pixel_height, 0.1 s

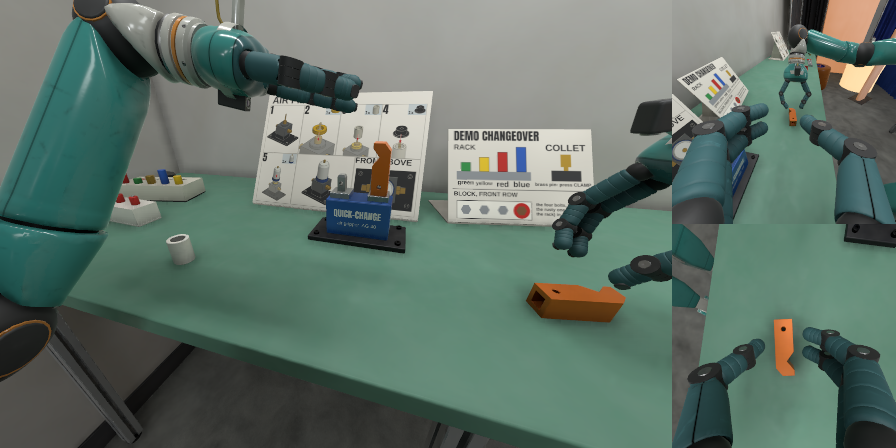R 281 136 204, -42 91 4, 9 0 100, 41, tips 0 -30 145, 12 28 146, -12 28 146. L 8 -22 275, 97 22 -10, -10 0 -100, 35, tips 0 27 145, 12 -25 147, -12 -26 147. Base. Head 30 26. Camera 216, 0 43 90, 100 0 0

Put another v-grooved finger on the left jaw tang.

R598255080500500500501t500501499i500500500m500500500 L344088240499499499499t500500500i500500500m500501500 B500500500
